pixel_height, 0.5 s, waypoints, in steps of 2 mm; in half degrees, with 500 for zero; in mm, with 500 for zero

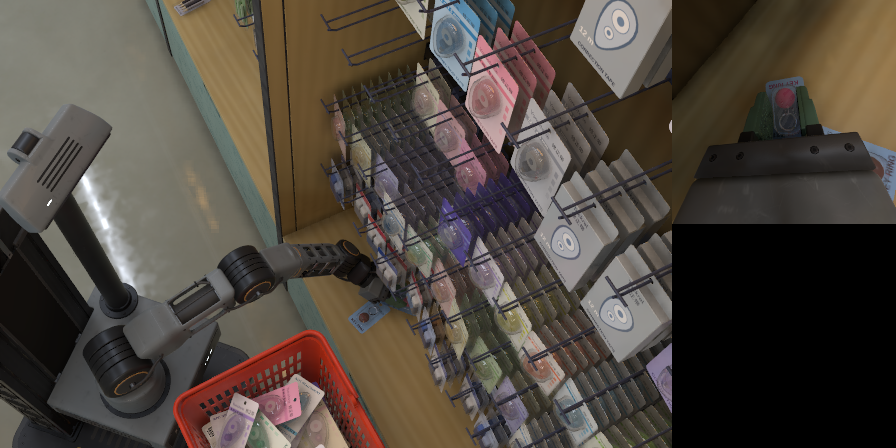R 199 1916 759, 81 49 -33, -38 0 -93, 31. Camera 1949, 2 89 45, 100 -2 0

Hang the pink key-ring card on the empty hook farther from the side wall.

R361280016500484499495
